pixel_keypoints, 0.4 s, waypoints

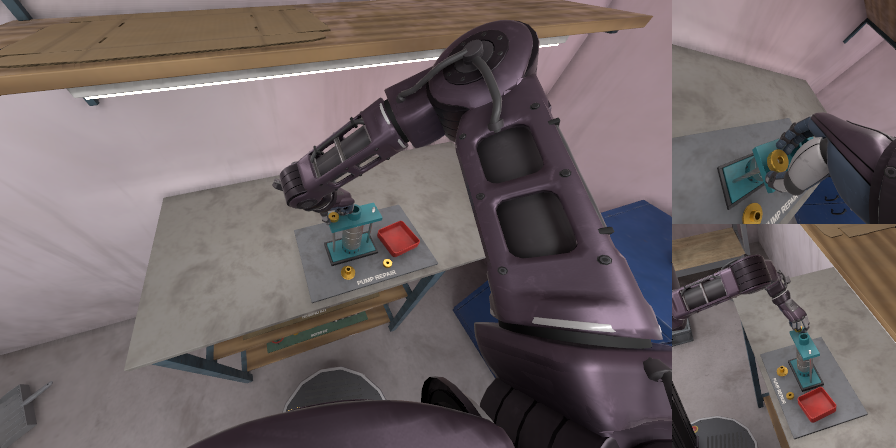R -5 -21 566, 0 62 79, 63 -61 48, 31, tips 13 17 104, 20 61 106, 5 61 105, -8 34 56, -18 33 50. Base. Head -7 52. Camera 1522, 0 -62 -78

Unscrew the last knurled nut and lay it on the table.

R495432500491493504501479496t500504500i500494500m500495500r500500500l500500500 B500500500
